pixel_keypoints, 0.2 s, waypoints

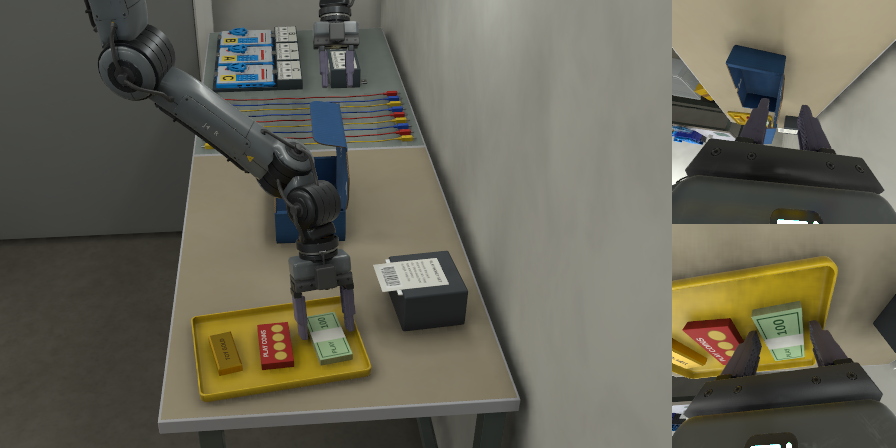R -16 170 1349, 10 97 23, 96 -15 22, 69. L 3 -303 1720, 3 100 1, 100 -3 7, 42. Base. Camera 913, 0 -83 -56

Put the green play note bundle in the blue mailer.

R482548500464658500513644499 L498202500 B500500500
